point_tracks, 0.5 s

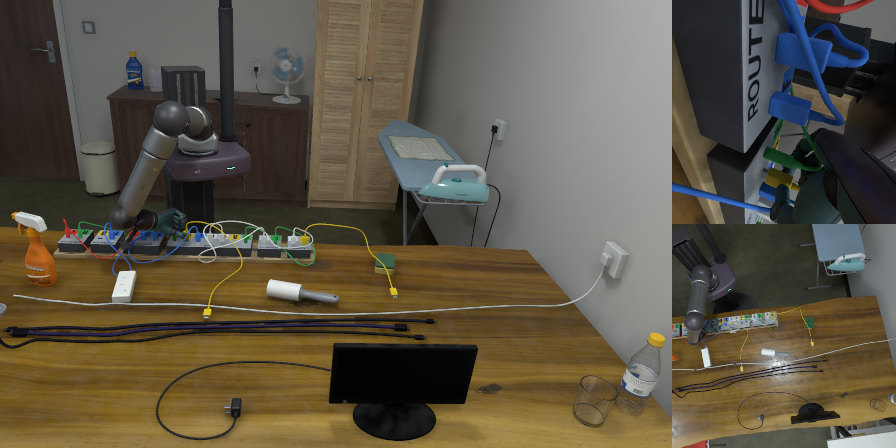R -498 34 1732, 85 42 32, -14 -40 90, 1, tips 18 35 107, 18 57 109, 7 45 63, -10 43 56, -22 42 51. Base. Camera 1647, 7 -90 -43
0: (154.5, 217.9, 1.694)
1: (188.0, 234.3, 1.722)
2: (188.8, 231.7, 1.741)
3: (0.018, 0.035, 0.107)
4: (0.018, 0.057, 0.109)
5: (0.007, 0.045, 0.063)
6: (-0.010, 0.043, 0.056)
7: (-0.022, 0.042, 0.051)
base: (0.000, 0.000, 0.000)

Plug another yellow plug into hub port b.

0: (154.3, 219.6, 1.696)
1: (187.8, 235.8, 1.724)
2: (188.5, 233.4, 1.743)
3: (0.021, 0.058, 0.092)
4: (0.024, 0.034, 0.091)
6: (-0.011, 0.043, 0.056)
